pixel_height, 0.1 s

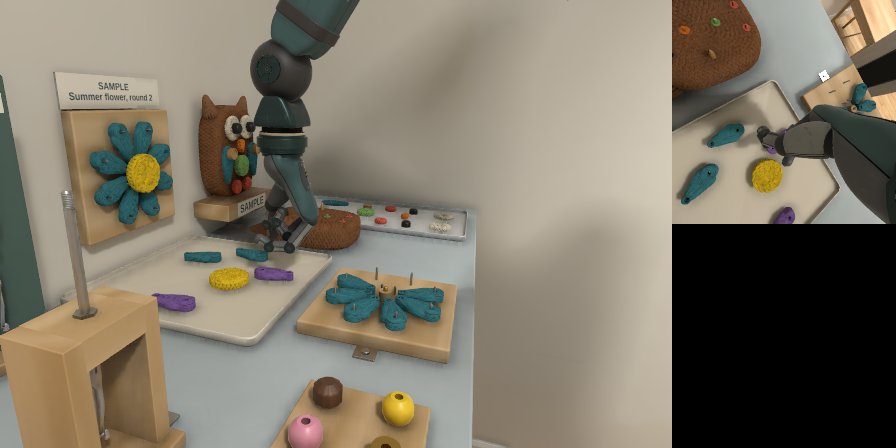R -100 203 567, -60 80 2, 80 60 -4, 0, tips 56 53 112, 21 42 63, 5 40 110. Base. Camera 259, 1 29 96, 100 -3 0

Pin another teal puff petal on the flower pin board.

R224236057500506501501t500500500i500499501m500500500 B500500500
